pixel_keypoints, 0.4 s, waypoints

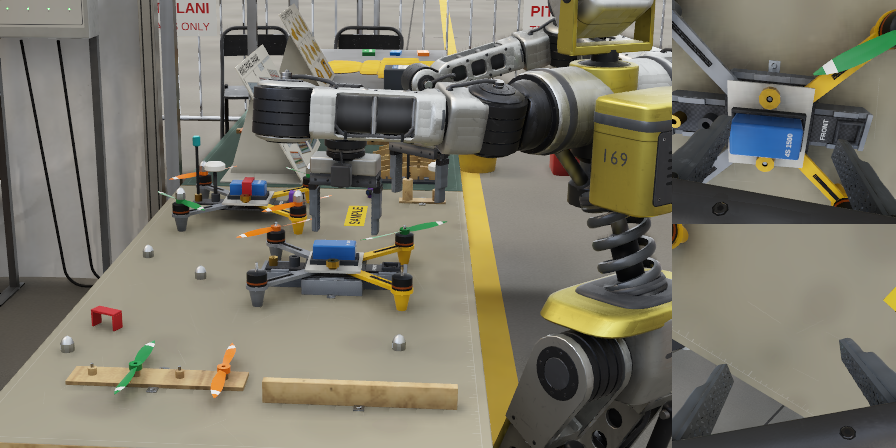R 155 -63 2076, -1 96 29, -71 -21 67, 96. L 16 2 1841, 0 96 29, 98 6 -20, 90. Base. Camera 619, 0 -96 -28

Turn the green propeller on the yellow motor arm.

R582357500 L554374534569481526536469540 B500500500
